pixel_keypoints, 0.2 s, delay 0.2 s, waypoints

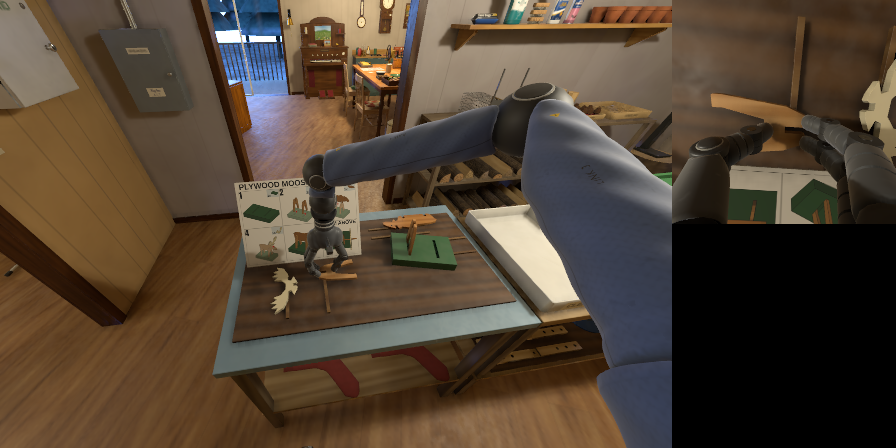R -32 150 825, 1 82 58, -99 11 -12, 35, tips 0 -26 177, 15 32 178, -15 32 178. Base. Head 9 41. Camera 699, 0 -75 -66

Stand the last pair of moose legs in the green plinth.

R488522489496562489484564491t500525490i500479494m500480494 B500500500 E499500
